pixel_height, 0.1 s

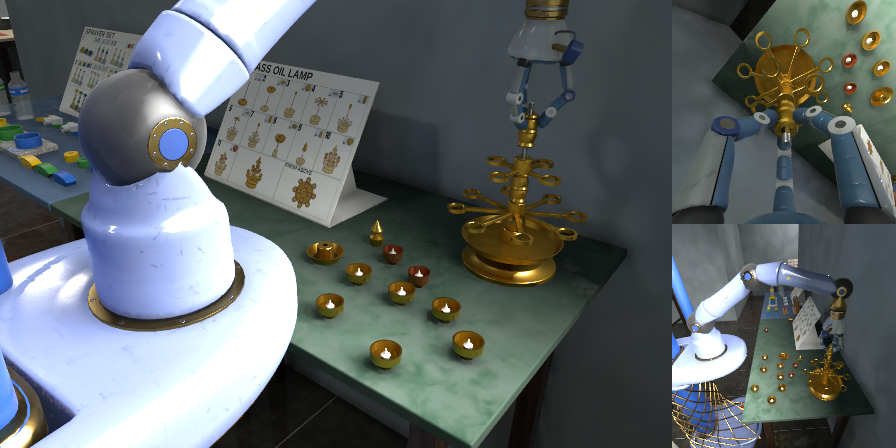R 305 239 858, 1 100 0, -93 1 37, 20, tips 0 -17 146, 17 10 146, -15 9 146. Base. Camera 500, 0 44 90, 100 0 0

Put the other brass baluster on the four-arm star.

R528127246500500500485t500519490i473485481m526489484 B500500500
